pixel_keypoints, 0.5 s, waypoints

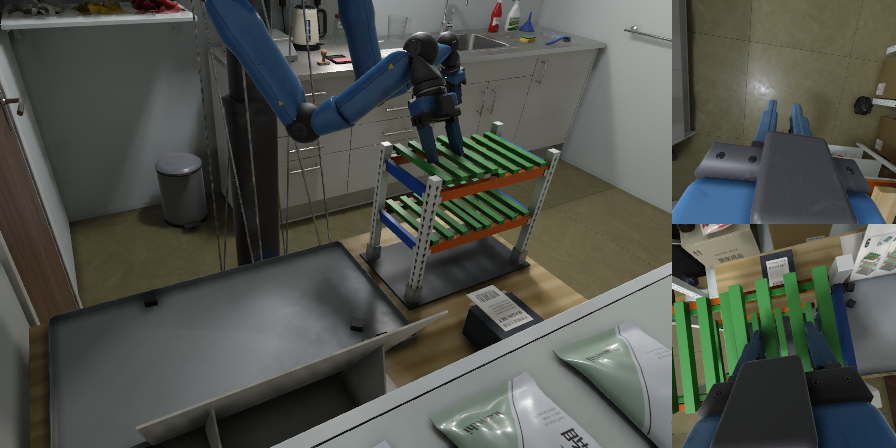R 231 -147 984, 24 97 2, -88 22 -41, 58. L 441 -459 1721, 29 67 68, 44 54 -72, 22. Base. Camera 730, 5 -83 -56

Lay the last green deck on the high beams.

R593321507618399505593407509 L613271500 B500500500
